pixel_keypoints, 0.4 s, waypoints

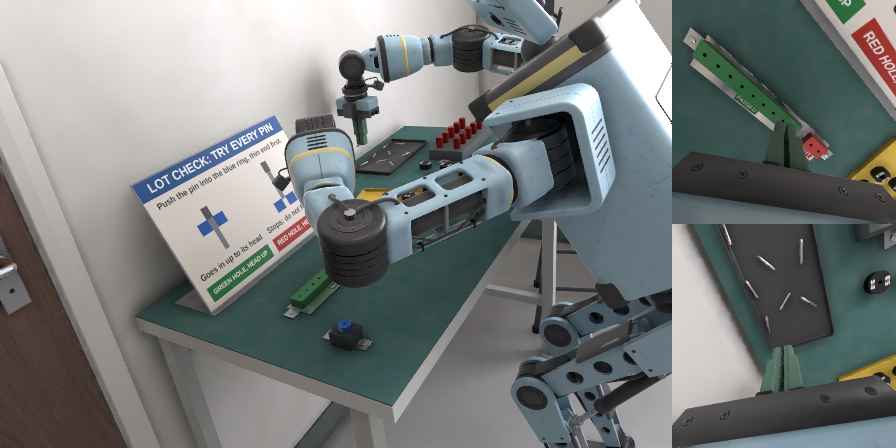R 73 -235 1559, 15 88 44, 77 17 -61, 3. L -1 22 1104, 16 89 43, 6 -45 89, 3. Base. Camera 575, -16 -89 -44

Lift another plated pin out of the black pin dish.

R519312500522374499527374502 L489441505500520502499526507 B500500500
